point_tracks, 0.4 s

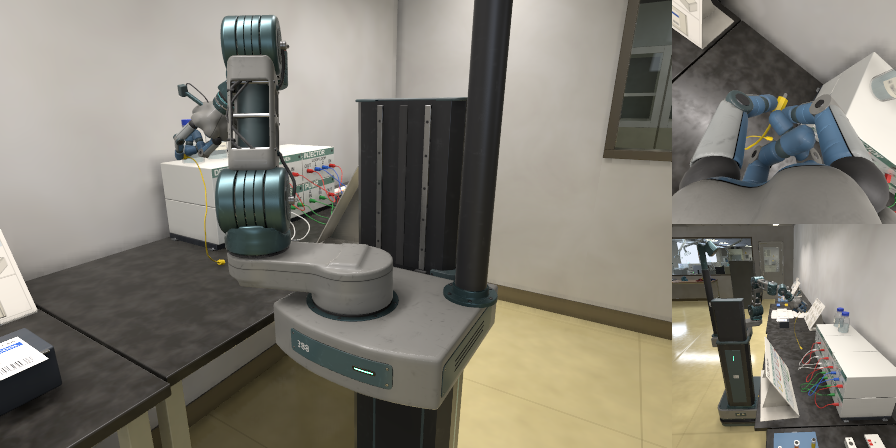R -375 -177 1079, -65 64 42, 55 1 83, 0, tips 0 -25 160, 7 0 150, 0 -12 139, 23 0 98. Base. Camera 1250, -2 -96 -29
0: (213.5, 119.4, 1.028)
1: (185.7, 153.4, 1.070)
2: (192.2, 154.6, 1.087)
3: (0.000, -0.025, 0.160)
4: (0.007, 0.000, 0.150)
5: (0.000, -0.012, 0.139)
6: (0.023, 0.000, 0.098)
base: (0.000, 0.000, 0.000)

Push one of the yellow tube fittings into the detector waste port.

0: (252.4, 137.9, 1.080)
1: (224.1, 169.7, 1.121)
2: (229.9, 170.6, 1.138)
3: (0.000, 0.001, 0.148)
4: (-0.008, 0.000, 0.139)
5: (0.000, -0.006, 0.144)
